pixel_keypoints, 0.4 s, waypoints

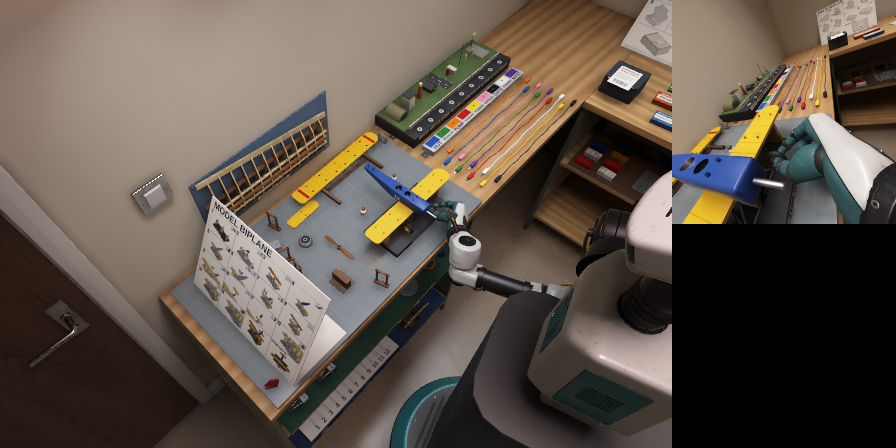R 293 -46 1416, -56 -23 80, 73 -60 34, 0, tips 15 37 124, 16 57 125, 7 44 66, -10 42 58, -21 41 53. Base. Camera 2071, -4 -57 -82

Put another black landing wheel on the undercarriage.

R627490498t502514495i503485494m500501497r500500499l500501498 B500500500
